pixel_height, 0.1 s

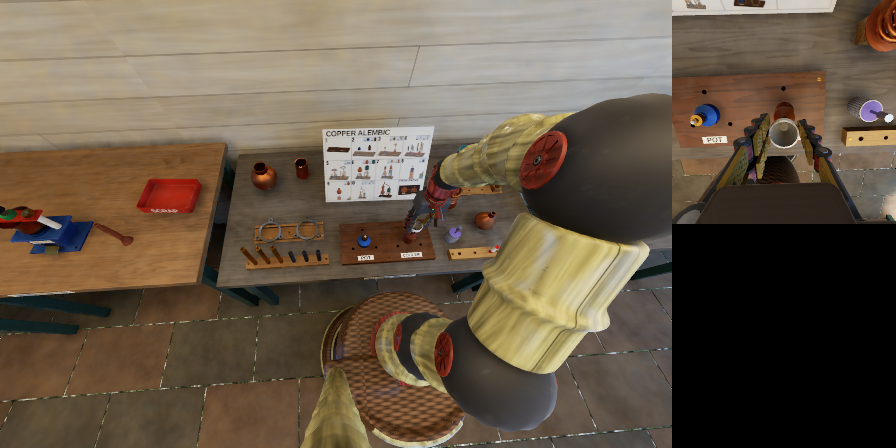R 284 735 386, 0 100 0, 100 0 7, 41. Base. Camera 872, 0 88 47, 100 0 0

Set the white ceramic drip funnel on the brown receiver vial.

R415225132500500500496 B500500500
